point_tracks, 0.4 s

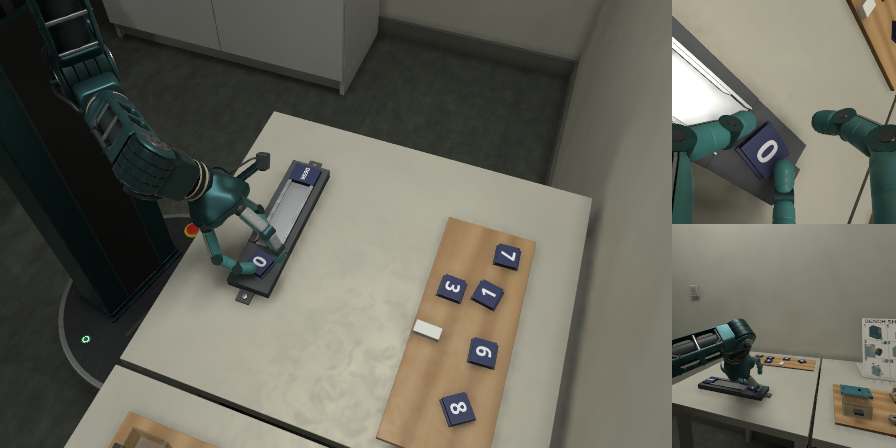R -113 48 963, 56 73 40, -16 57 -81, 49, tips 0 -35 152, 30 18 153, -25 14 150. Camera 1606, 0 -59 -81
0: (214.5, 196.9, 0.915)
1: (268.7, 240.5, 0.991)
2: (257.4, 267.4, 0.936)
3: (0.000, -0.035, 0.152)
4: (0.030, 0.018, 0.153)
5: (-0.025, 0.014, 0.150)

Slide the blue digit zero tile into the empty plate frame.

0: (216.2, 200.0, 0.923)
1: (270.6, 240.2, 1.005)
2: (257.8, 272.1, 0.940)
5: (-0.041, 0.023, 0.155)
